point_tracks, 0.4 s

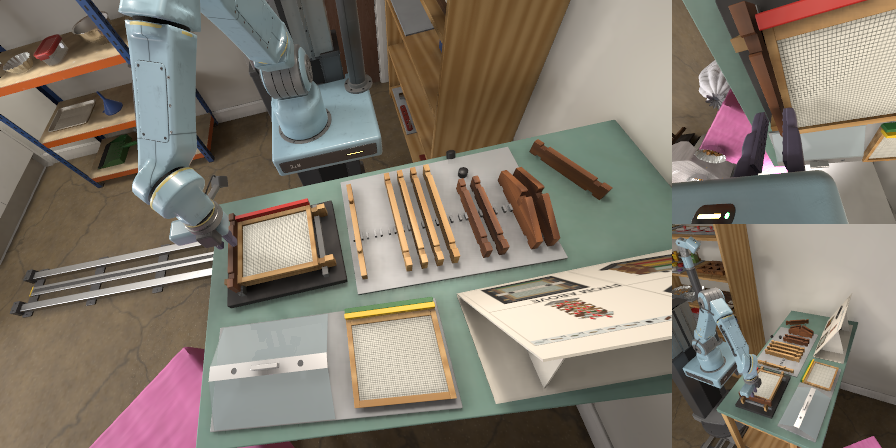R -223 36 654, 19 49 85, 97 -23 -9, 18. Base. Camera 650, -19 -48 -86
0: (195.9, 209.9, 0.552)
1: (220.0, 242.2, 0.656)
2: (237.2, 238.0, 0.652)
base: (0.000, 0.000, 0.000)

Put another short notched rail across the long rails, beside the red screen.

0: (250.9, 197.1, 0.534)
1: (266.9, 232.2, 0.638)
2: (285.1, 227.8, 0.634)
